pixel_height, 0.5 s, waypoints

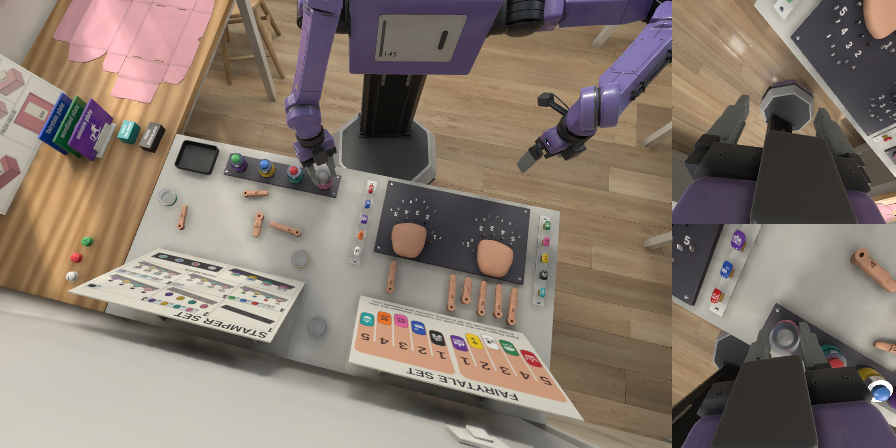R -58 914 415, 17 93 -33, -89 0 -45, 43. L 480 819 410, 0 100 0, -93 0 -38, 94. Base. Camera 984, -2 96 29, 100 3 0

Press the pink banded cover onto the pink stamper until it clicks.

R323177054500500500490 L541157165501501500500 B500500500
